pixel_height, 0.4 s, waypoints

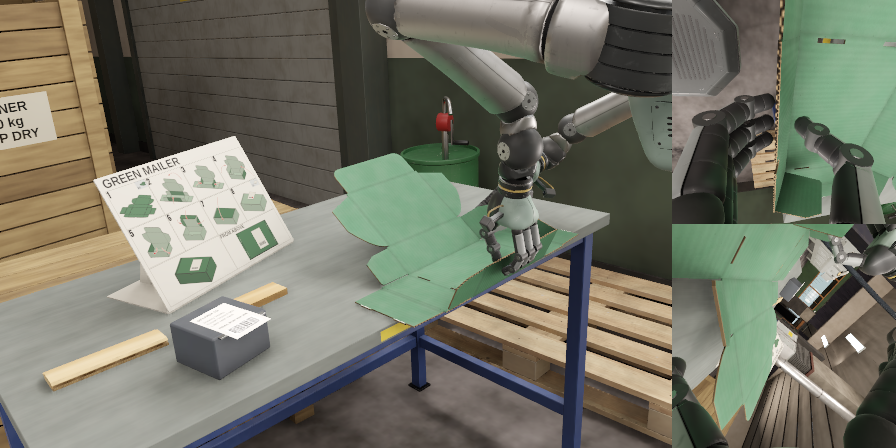R 340 426 1389, -75 19 -63, 33 -71 -62, 126, tips 0 -102 125, 23 103 128, 0 102 129, -23 101 130. L 290 480 1102, -5 98 20, -64 -18 75, 21, tips 0 20 144, 23 -18 146, 0 -18 146, -23 -18 147. Base. Camera 541, -3 33 94, 100 8 0

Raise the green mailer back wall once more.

R494188114501500500499t500499500i500500500m500501500r500501499 L505252073500500500514t500508500i500492500m500492500r500492500 B500499500
